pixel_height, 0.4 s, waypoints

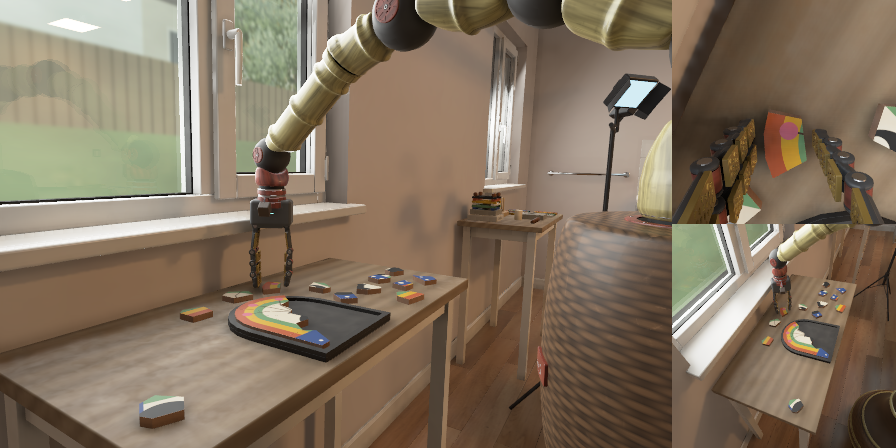R -143 258 1010, 0 100 0, 100 0 -1, 55. Camera 289, 0 13 99, 100 -2 0

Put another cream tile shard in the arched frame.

R271276030500500500480
